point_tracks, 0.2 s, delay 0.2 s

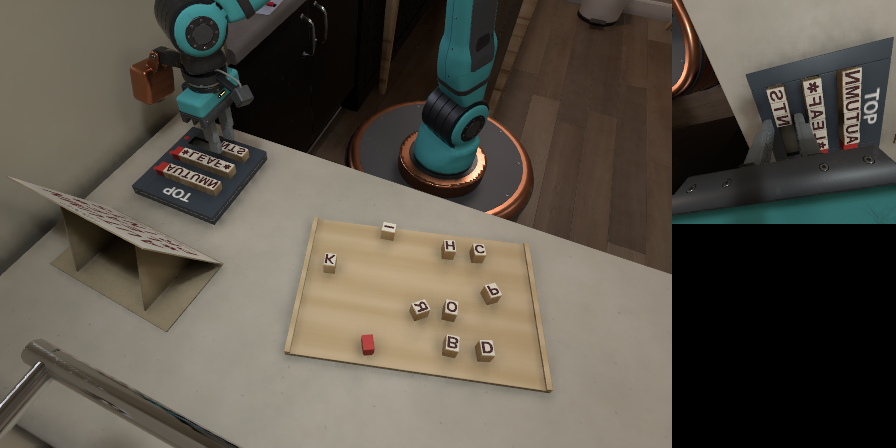R -211 -156 790, -2 61 79, -42 71 -56, 30. Camera 1363, 2 -61 -79
0: (206.5, 82.0, 0.695)
1: (228.5, 130.7, 0.804)
2: (213.2, 147.0, 0.776)

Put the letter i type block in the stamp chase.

0: (239.1, 84.2, 0.655)
1: (260.7, 136.5, 0.762)
2: (239.6, 150.9, 0.738)
